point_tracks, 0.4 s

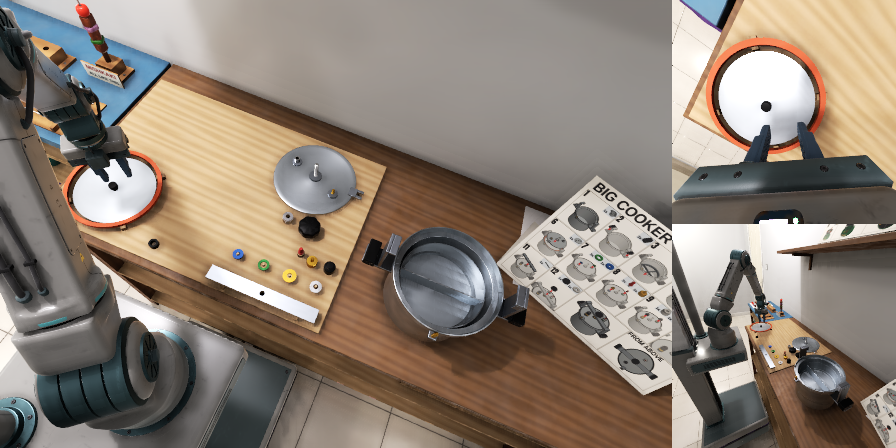R -499 -115 840, -11 46 88, 94 -25 24, 38. Base. Camera 1626, 11 -45 -88
0: (89.8, 137.2, 0.734)
1: (101.3, 175.1, 0.833)
2: (128.7, 169.6, 0.847)
base: (0.000, 0.000, 0.000)

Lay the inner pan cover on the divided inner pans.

0: (78.2, 137.9, 0.752)
1: (90.9, 175.7, 0.850)
2: (117.6, 168.4, 0.866)
